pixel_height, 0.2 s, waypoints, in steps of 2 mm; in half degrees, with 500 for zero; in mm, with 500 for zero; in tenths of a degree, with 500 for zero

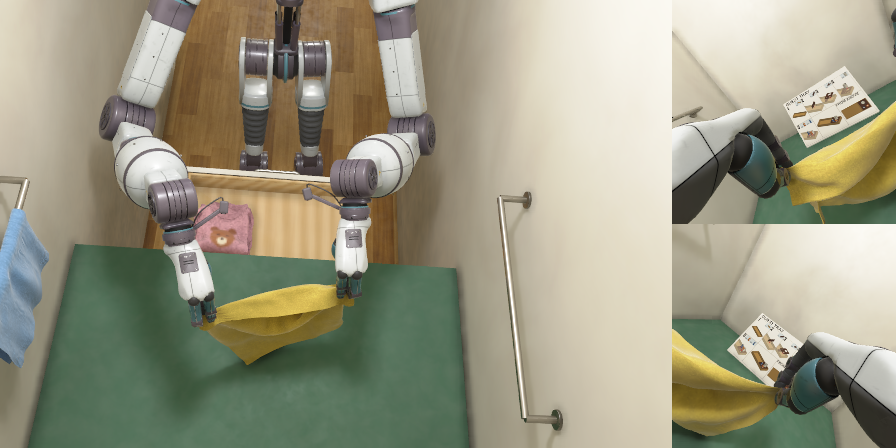R -135 1290 438, 9 94 -34, 23 -35 -91, 0, tips 22 49 154, 32 66 155, 6 63 153. L 161 1291 502, 3 93 -35, -10 36 93, 0, tips 18 -46 152, 28 -61 154, 6 -56 152. Base. Camera 2385, 10 88 46, 99 -11 0

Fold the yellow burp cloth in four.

R207322558496494499500t502528489i497481492m501494497 L347291558497495500500t506480493i501518492m501504498 B500500500
